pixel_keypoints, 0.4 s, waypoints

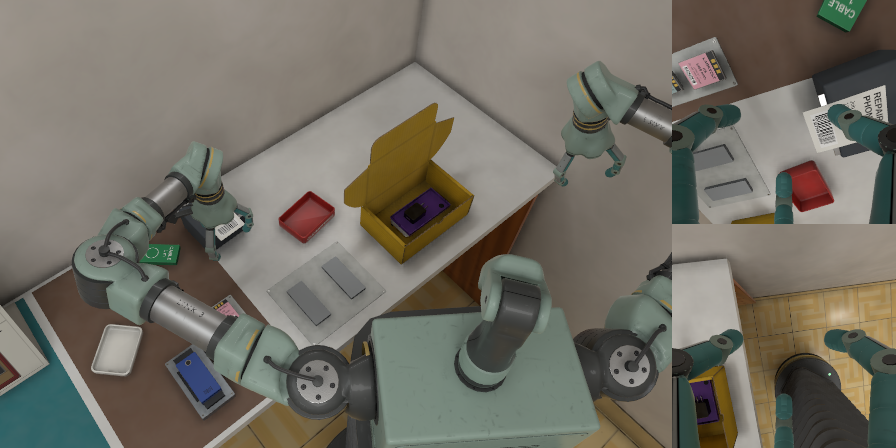R 504 -119 1168, 28 46 84, 6 87 -49, 85, tips 0 -51 147, 43 25 147, -43 25 147. L -252 24 1268, 0 56 83, -79 -51 35, 90, tips 0 53 146, 45 -27 146, -46 -27 146. Base. Camera 1195, 0 -56 -83

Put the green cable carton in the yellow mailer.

R749360500737379501751446499t500500500i500501500m500501500 L303458520310478525326534511t500499500i500500500m500500500 B500500500
